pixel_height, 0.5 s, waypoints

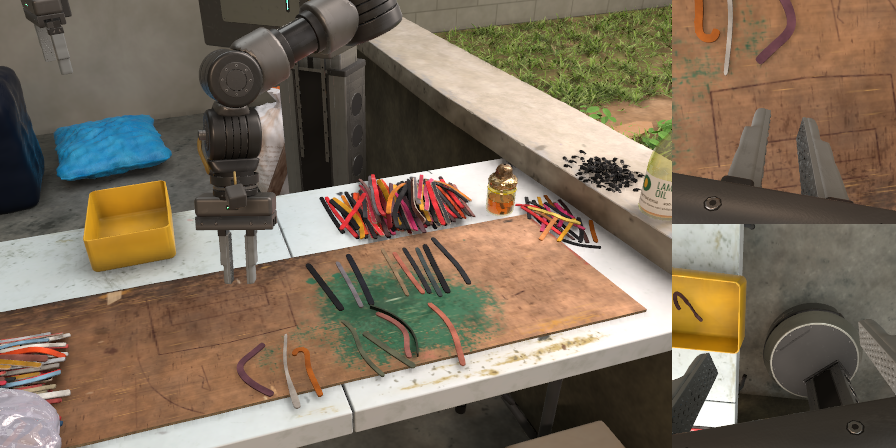R -546 301 1142, 0 100 0, -59 0 81, 110. L -164 519 726, -2 95 -32, -100 0 4, 22. Camera 616, -2 52 86, 100 4 0

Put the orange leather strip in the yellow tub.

R056060315 L290327062491481499500
